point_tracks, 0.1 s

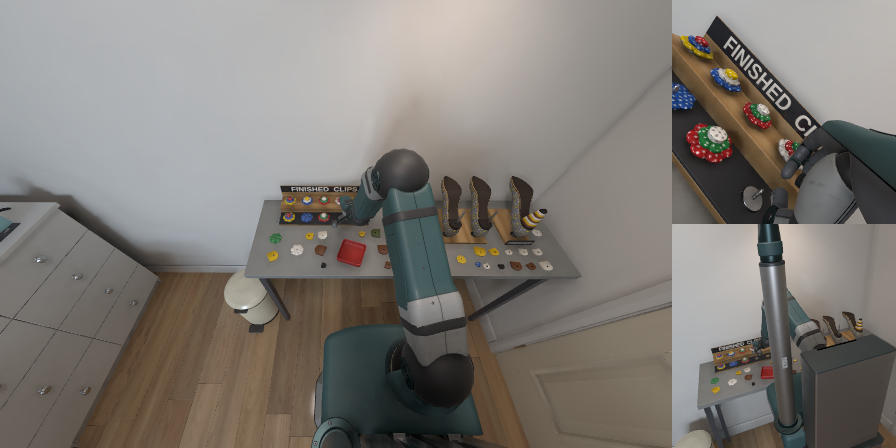R 34 -50 994, -5 39 92, -20 -91 37, 5, tips 17 32 106, 18 62 108, 6 43 74. Base. Camera 802, 0 -61 -79
0: (345.3, 198.5, 0.883)
1: (343.3, 214.2, 0.989)
2: (342.1, 209.2, 0.998)
3: (0.017, 0.032, 0.106)
4: (0.018, 0.062, 0.108)
5: (0.006, 0.043, 0.074)
base: (0.000, 0.000, 0.000)

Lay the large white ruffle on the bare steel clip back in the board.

0: (344.1, 198.5, 0.878)
1: (342.3, 214.8, 0.983)
2: (340.9, 208.8, 0.994)
3: (0.017, 0.026, 0.106)
4: (0.017, 0.067, 0.107)
5: (0.006, 0.044, 0.074)
